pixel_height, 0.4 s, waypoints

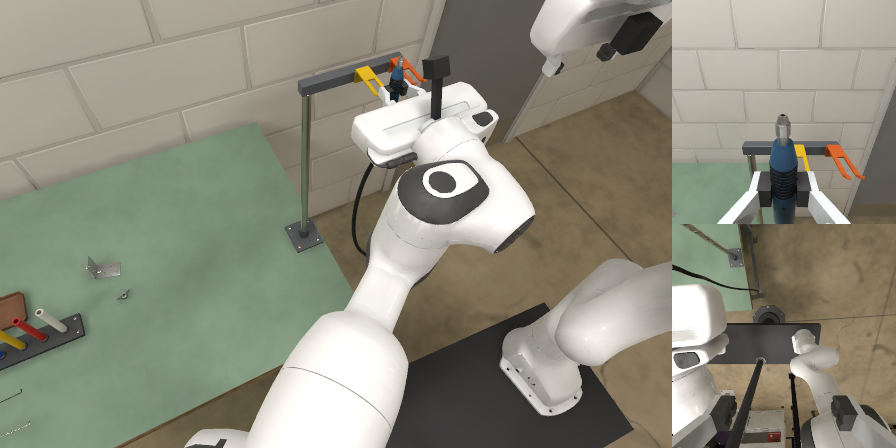R 351 350 487, 0 100 0, 92 0 40, 80. L 125 452 519, -47 1 89, 89 0 47, 18. Camera 1070, 6 85 52, 100 -7 0

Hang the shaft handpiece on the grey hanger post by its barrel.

R581057720500500500500 L405086617501500500482
